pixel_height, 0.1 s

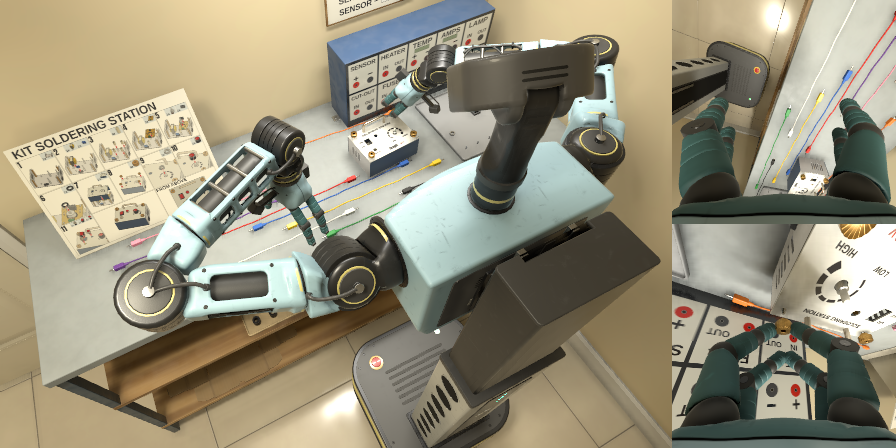R 108 852 938, -46 83 32, -57 0 -82, 12, tips 18 -15 130, 19 14 131, -19 7 130, -19 -4 131. L -124 747 506, -1 100 0, -72 -1 69, 112, tips 19 66 131, 19 -66 131, -19 -66 131, -19 66 131. Base. Camera 963, -4 84 54, 100 5 0

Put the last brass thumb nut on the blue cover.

R390107103500500501488t500506498i500488495m500489495r500512493 L294215216500500500500 B500500500
